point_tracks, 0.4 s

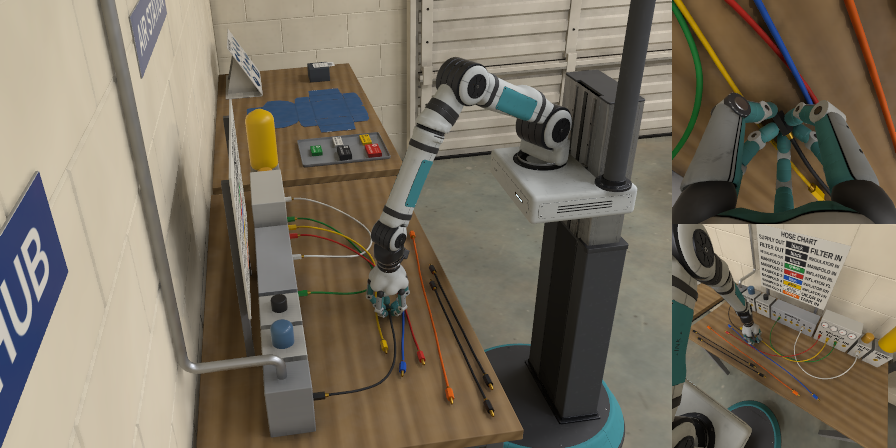R 140 226 1830, 4 80 60, 10 60 -80, 27, tips 0 -26 145, 15 -5 142, 11 15 144, -11 15 144, -14 -5 143. Base. Camera 1118, -5 -87 -49
0: (387.5, 273.4, 1.758)
1: (385.9, 301.0, 1.849)
2: (388.7, 313.0, 1.812)
3: (0.000, -0.026, 0.145)
4: (0.015, -0.005, 0.142)
5: (0.011, 0.015, 0.144)
6: (-0.011, 0.015, 0.144)
7: (-0.014, -0.005, 0.143)
base: (0.000, 0.000, 0.000)

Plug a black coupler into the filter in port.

0: (389.5, 280.7, 1.734)
1: (386.8, 301.4, 1.836)
2: (388.5, 311.0, 1.817)
3: (0.000, -0.022, 0.144)
4: (0.013, -0.004, 0.142)
5: (0.008, 0.010, 0.142)
6: (-0.009, 0.012, 0.142)
7: (-0.012, -0.005, 0.142)
